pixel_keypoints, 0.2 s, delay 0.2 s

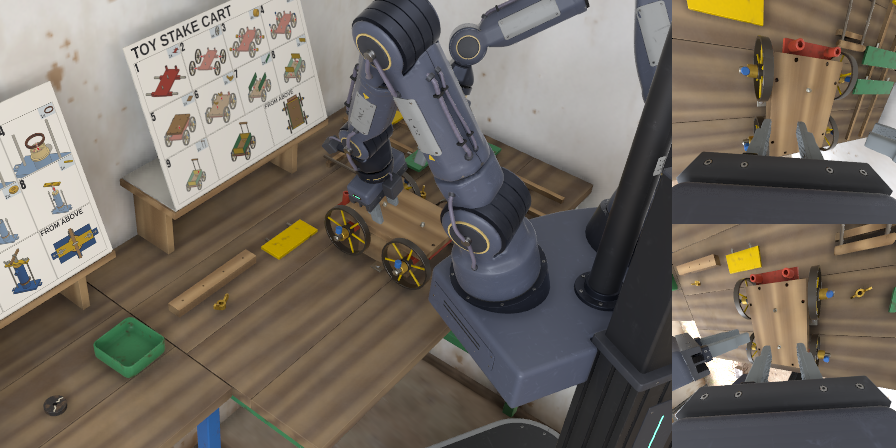R 172 -126 1696, -29 89 36, 57 -14 81, 36. L 90 -29 1648, 18 54 82, 61 -72 34, 36. Base. Camera 1967, 6 -77 -64

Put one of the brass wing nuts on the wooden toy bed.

R611311500 L538417500 B503493556
